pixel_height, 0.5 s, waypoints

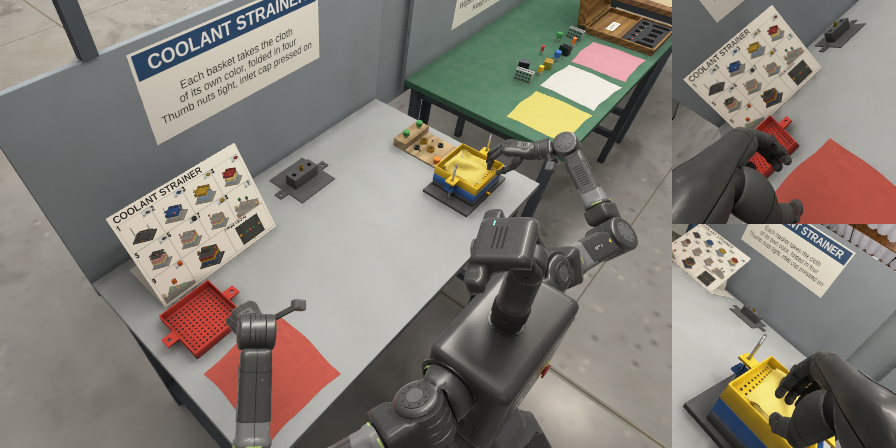R 512 1047 1158, -38 92 12, -82 -40 41, 17, tips 15 31 124, 21 63 125, 4 63 125, -12 63 121, -28 65 109. L -179 1026 564, 8 100 5, 53 0 -85, 42, tips 15 -18 124, 24 -75 125, 6 -76 125, -10 -41 66, -21 -39 60. Base. Camera 1188, 0 75 66, 100 0 0

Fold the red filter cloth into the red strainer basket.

R499165167500500500499t500500500i500501501m500500500r500500500l500500500 L258330163500500500501t500500500i500500500m500500500r500500500l500500499 B500500500
